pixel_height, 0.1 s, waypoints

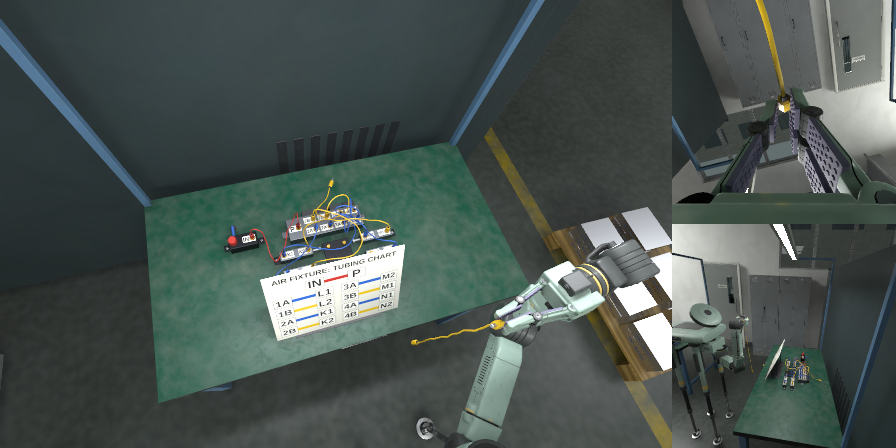R 350 593 109, -91 14 -38, 35 -23 -91, 12. Base. Camera 1189, 7 90 43, 100 -8 0

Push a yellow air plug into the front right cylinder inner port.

R508317596500501499488 B545469500
